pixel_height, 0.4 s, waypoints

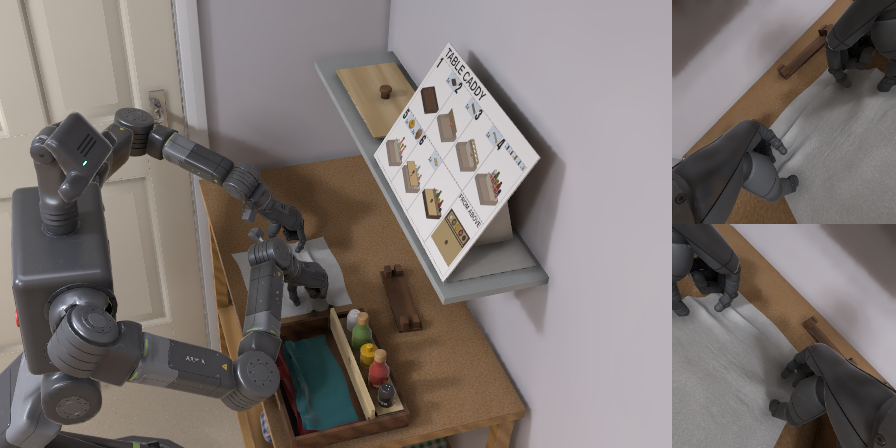R -38 1452 1465, -2 100 3, 86 0 51, 21, tips 15 22 125, 15 72 125, 6 43 74, -10 40 66, -21 39 60. L -90 1451 1635, 0 100 -3, -100 0 -4, 20, tips 15 -22 125, 15 -72 125, 7 -44 74, -10 -41 66, -21 -39 59. Base. Camera 1468, 1 64 77, 100 -2 0

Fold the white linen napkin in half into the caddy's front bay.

R306298011500500500499t500500500i500500500m500500500r500500500l500500500 L287250010499500501501t500500500i500500500m500500499r500500500l500500500
